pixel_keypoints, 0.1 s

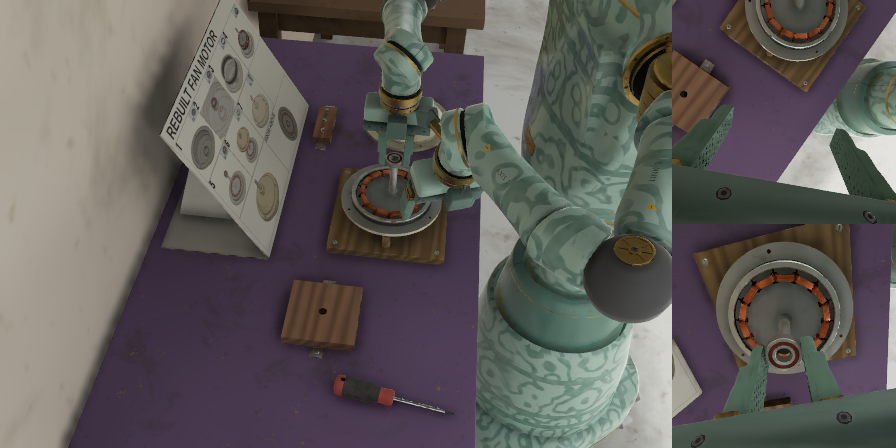R 103 -117 1388, -1 68 73, 99 10 -8, 31. L 154 -30 1207, -9 39 92, 97 -19 17, 90. Base. Camera 1090, 0 -68 -73

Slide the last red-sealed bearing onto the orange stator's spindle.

R562323504552403503563404505 L617416500 B500500500
